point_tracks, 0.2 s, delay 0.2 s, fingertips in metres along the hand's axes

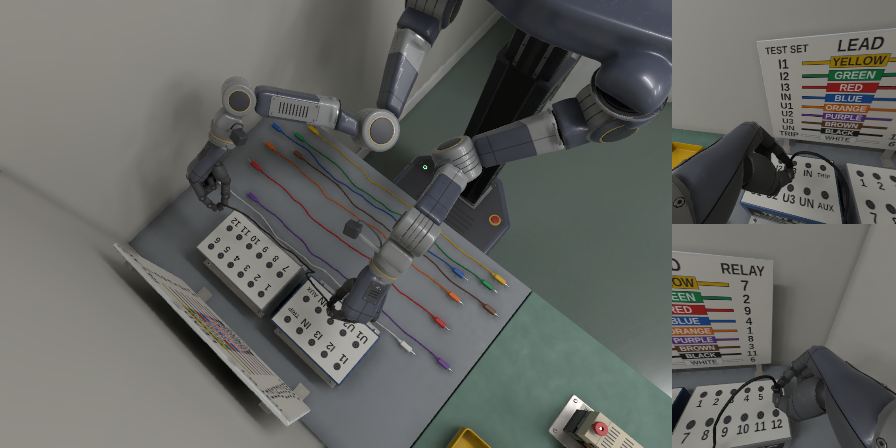R -259 -46 959, 17 77 61, -93 34 -17, 0, tips 16 36 124, 18 57 126, 6 45 62, -10 43 55, -22 42 51. L -6 162 873, -51 26 82, 23 -88 42, 0, tips 14 -37 124, 16 -58 126, 7 -45 63, -10 -42 56, -22 -42 51. Base. Camera 1082, -5 -34 -94
0: (197.6, 154.5, 0.885)
1: (221.8, 200.5, 0.960)
2: (212.8, 203.5, 0.957)
3 thumb: (0.016, 0.036, 0.124)
4 index: (0.018, 0.057, 0.126)
5 middle: (0.006, 0.045, 0.062)
6 ring: (-0.010, 0.043, 0.055)
7 little: (-0.022, 0.042, 0.051)
10: (366.0, 296.5, 0.775)
11: (333.2, 299.0, 0.877)
12: (330.9, 308.6, 0.869)
13 thumb: (0.014, -0.037, 0.124)
14 index: (0.016, -0.058, 0.126)
15 middle: (0.007, -0.045, 0.063)
16 ring: (-0.010, -0.042, 0.056)
17 little: (-0.022, -0.042, 0.051)
base: (0.000, 0.000, 0.000)

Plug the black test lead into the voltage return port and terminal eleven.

0: (192.4, 158.6, 0.906)
1: (220.2, 206.2, 0.963)
2: (211.5, 209.5, 0.962)
3 thumb: (0.019, 0.051, 0.119)
4 index: (0.019, 0.041, 0.120)
5 middle: (0.006, 0.044, 0.063)
6 ring: (-0.011, 0.044, 0.055)
10: (366.6, 307.8, 0.786)
11: (327.4, 302.0, 0.882)
12: (325.2, 311.8, 0.876)
13 thumb: (0.018, -0.054, 0.118)
14 index: (0.019, -0.040, 0.119)
16 ring: (-0.011, -0.042, 0.056)
17 little: (-0.021, -0.041, 0.051)
